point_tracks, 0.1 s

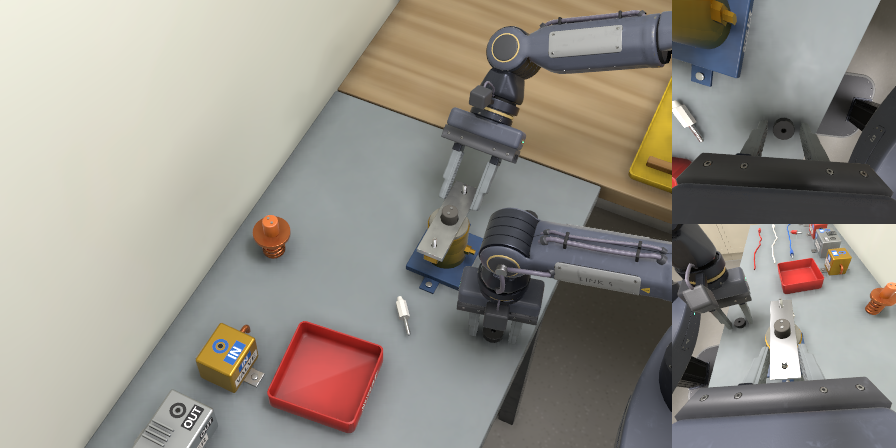R 186 -41 1485, -34 93 13, -88 -36 29, 40. L 229 154 1451, 3 59 81, 97 19 -17, 46. Camera 1291, -3 -58 -81
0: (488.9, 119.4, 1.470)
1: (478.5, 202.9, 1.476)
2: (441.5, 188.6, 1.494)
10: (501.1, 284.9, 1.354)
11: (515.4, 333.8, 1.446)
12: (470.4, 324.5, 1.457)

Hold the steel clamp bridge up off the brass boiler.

0: (490.0, 111.1, 1.454)
1: (466.8, 190.7, 1.466)
2: (454.3, 185.9, 1.472)
10: (501.4, 271.0, 1.323)
11: (516.4, 319.3, 1.417)
12: (470.1, 309.9, 1.428)
